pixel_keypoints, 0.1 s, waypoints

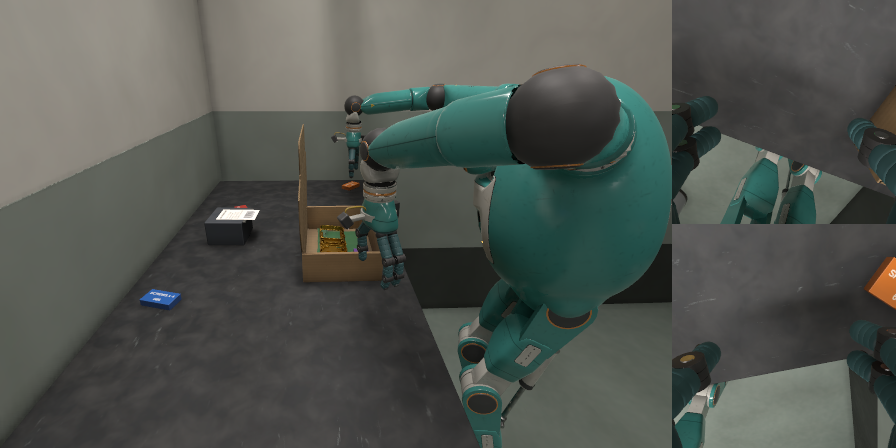R 63 -209 1350, -1 90 43, 11 -43 90, 89, tips 0 -54 146, 12 53 147, -12 53 147. L 79 85 697, 0 91 43, -42 -38 82, 90, tips 0 54 145, 12 -53 147, -12 -53 146. Base. Camera 495, 1 -91 -42

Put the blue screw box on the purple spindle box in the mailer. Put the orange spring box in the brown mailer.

R516371500514425496516412504t500500500i500500500m500500500 L548515350523584367568634353t500500500i500500500m500500500 B500500500
